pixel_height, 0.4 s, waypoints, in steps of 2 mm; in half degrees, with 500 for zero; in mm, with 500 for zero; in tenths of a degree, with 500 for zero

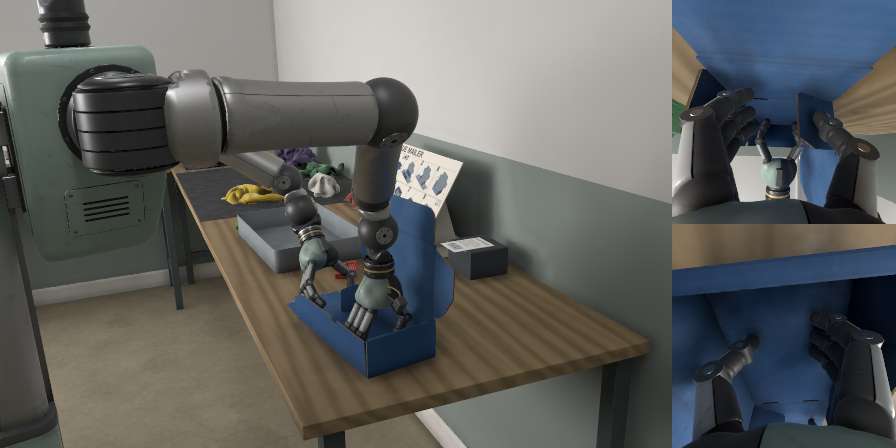R 61 585 1118, 0 100 0, -89 -1 -46, 58, tips 0 -38 145, 23 38 147, 0 38 147, -23 38 147. L -30 563 1293, 31 75 -59, 89 -1 45, 68, tips 0 44 145, 23 -41 146, 0 -41 147, -23 -41 147. Base. Camera 1425, -1 29 96, 100 5 0

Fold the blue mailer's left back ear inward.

R380349412501500499504t500495500i500499500m500500501r500501501 L346308431511500500497t500497500i500500500m500500500r500500500 B500500500
